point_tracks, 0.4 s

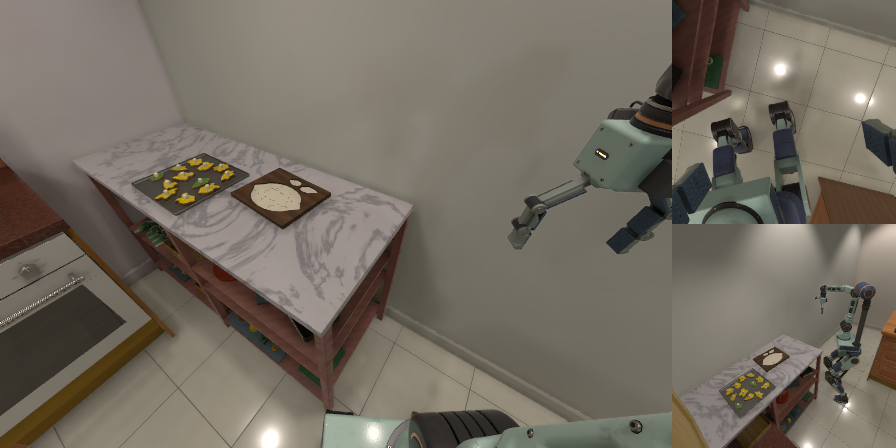R 353 34 387, 0 74 67, 100 4 -5, 138. Base. Camera 584, 0 -74 -67
0: (622.8, 178.6, 0.307)
1: (510.2, 242.8, 0.391)
2: (616.2, 247.7, 0.384)
base: (0.000, 0.000, 0.000)

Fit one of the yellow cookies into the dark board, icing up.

0: (622.5, 178.5, 0.306)
1: (510.0, 242.9, 0.390)
2: (616.4, 247.7, 0.383)
base: (-0.042, 0.069, -0.173)
